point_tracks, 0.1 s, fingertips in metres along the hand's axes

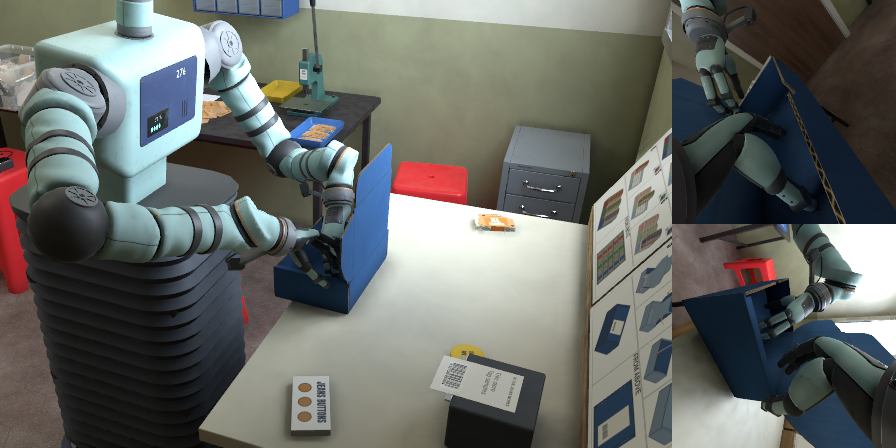R -10 84 1130, 60 75 26, 38 -56 73, 43, tips 11 11 104, 19 66 106, 3 67 105. L 0 79 1277, 14 90 41, 16 -43 89, 81, tips 13 12 102, 18 -84 105, 3 -90 106. Base. Camera 1462, 2 -88 -47
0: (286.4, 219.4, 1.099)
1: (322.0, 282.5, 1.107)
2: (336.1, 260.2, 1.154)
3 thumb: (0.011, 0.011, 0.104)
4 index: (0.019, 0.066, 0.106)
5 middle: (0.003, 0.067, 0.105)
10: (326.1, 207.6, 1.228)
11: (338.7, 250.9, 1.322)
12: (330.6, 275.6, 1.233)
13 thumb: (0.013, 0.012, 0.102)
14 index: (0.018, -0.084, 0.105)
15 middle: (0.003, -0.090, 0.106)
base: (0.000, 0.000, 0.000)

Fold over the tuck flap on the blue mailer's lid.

0: (288.5, 196.9, 1.070)
1: (318.2, 268.5, 1.080)
2: (342.1, 231.8, 1.142)
3 thumb: (0.012, -0.006, 0.104)
4 index: (0.018, 0.085, 0.106)
5 middle: (0.004, 0.086, 0.105)
10: (326.5, 213.3, 1.234)
11: (338.6, 256.9, 1.324)
12: (331.2, 279.7, 1.244)
13 thumb: (0.017, 0.005, 0.103)
14 index: (0.020, -0.074, 0.107)
15 middle: (0.004, -0.090, 0.106)
